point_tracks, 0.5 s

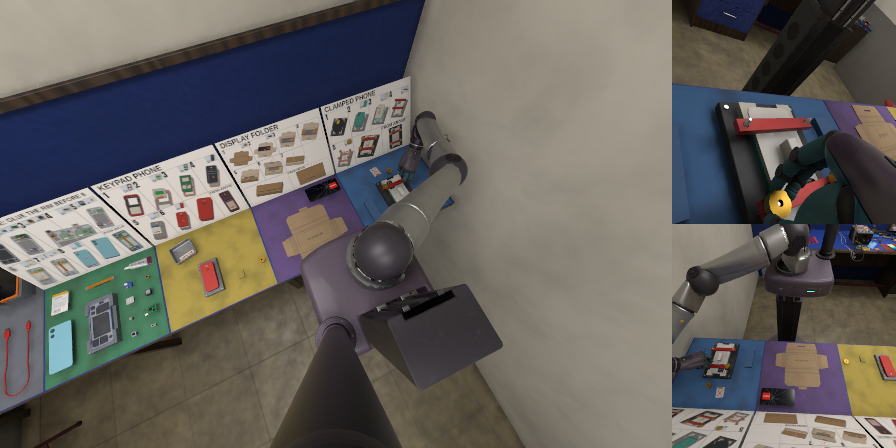R 322 -216 1021, -1 39 92, -35 86 -37, 18, tips 15 31 124, 24 62 125, 7 64 125, -10 43 56, -22 42 51. Base. Camera 933, 0 -36 -93
0: (414.6, 158.4, 0.911)
1: (406.6, 172.5, 1.028)
2: (404.8, 179.0, 1.014)
3: (0.015, 0.031, 0.124)
4: (0.024, 0.062, 0.125)
5: (0.007, 0.064, 0.125)
6: (-0.010, 0.043, 0.056)
7: (-0.022, 0.042, 0.051)
base: (0.000, 0.000, 0.000)

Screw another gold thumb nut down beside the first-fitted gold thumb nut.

0: (413.7, 158.3, 0.911)
1: (403.6, 171.3, 1.031)
2: (407.4, 180.4, 1.011)
3: (0.015, 0.022, 0.124)
4: (0.024, 0.072, 0.125)
5: (0.006, 0.071, 0.125)
6: (-0.010, 0.042, 0.058)
7: (-0.021, 0.041, 0.052)
